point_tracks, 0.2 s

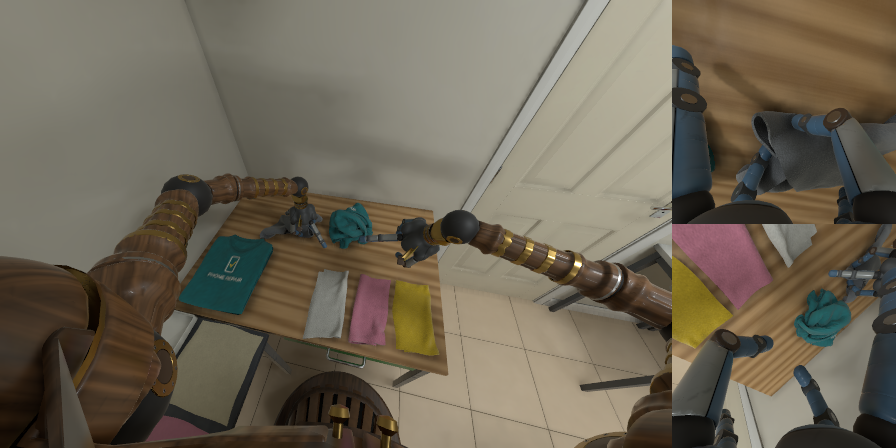R 226 74 800, -24 24 94, 7 -96 26, 50, tips 0 -35 179, 146 0 158, 0 35 179, -144 0 160. L -153 33 1121, 0 65 76, -71 53 -46, 39, tips 0 29 179, 142 0 161, 0 -29 179, -146 0 157. Base. Head 11 49. Camera 1673, 0 -65 -76
0: (418.1, 237.8, 0.687)
1: (398.3, 253.4, 0.791)
2: (398.2, 234.1, 0.809)
3: (0.000, -0.035, 0.179)
4: (0.146, 0.000, 0.158)
5: (0.000, 0.035, 0.179)
6: (-0.144, 0.000, 0.160)
10: (301.8, 213.2, 1.030)
11: (299.8, 232.9, 1.108)
12: (308.9, 226.5, 1.135)
13: (0.000, 0.029, 0.179)
14: (0.142, 0.000, 0.161)
15: (0.000, -0.029, 0.179)
16: (-0.146, 0.000, 0.157)
base: (0.000, 0.000, 0.000)
head: (0.184, 0.855)

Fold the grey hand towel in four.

0: (418.0, 237.8, 0.687)
1: (398.2, 253.4, 0.791)
2: (398.1, 234.1, 0.809)
3: (0.000, -0.034, 0.179)
4: (0.146, 0.000, 0.157)
6: (-0.147, 0.000, 0.157)
10: (301.8, 213.4, 1.031)
11: (300.6, 232.5, 1.110)
12: (308.3, 227.1, 1.133)
13: (0.000, 0.025, 0.179)
14: (0.146, 0.000, 0.157)
15: (0.000, -0.023, 0.179)
